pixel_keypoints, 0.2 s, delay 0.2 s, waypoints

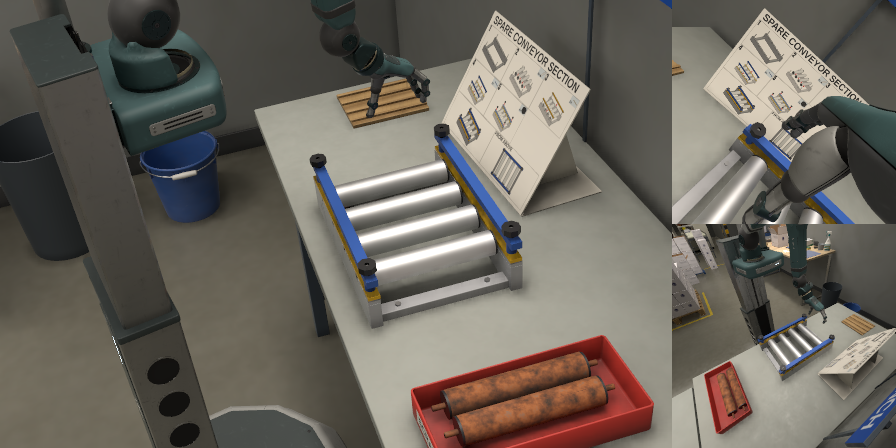R 123 -247 1903, 9 72 68, 91 -34 24, 96, tips 15 -11 123, 24 104 125, 6 105 126. Base. Camera 1220, -12 -79 -60

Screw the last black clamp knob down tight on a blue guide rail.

R528230472507323469557295472t500499500i500500501m500501500 B500500500
